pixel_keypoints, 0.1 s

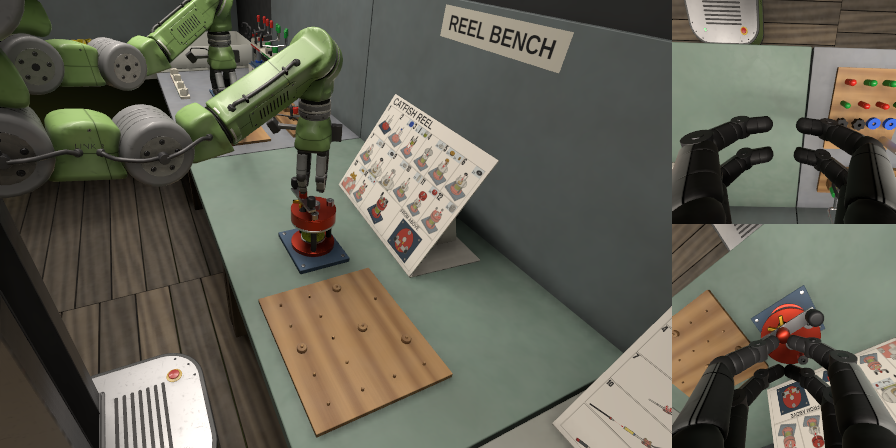R -48 -81 825, -5 82 58, 8 -57 82, 8, tips 18 -12 146, 18 12 146, -18 7 144, -18 -7 144. L -317 -355 1144, -5 82 57, -43 -54 73, 22, tips 18 19 130, 18 -19 131, -18 -19 131, -18 19 131. Base. Camera 588, 6 -82 -57

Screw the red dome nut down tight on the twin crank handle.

R476350491474440487476427496t500496500i500504500m500506500r500494500 L385249500388312497390317503t500500500i500500500m500500500r500500500 B500500500
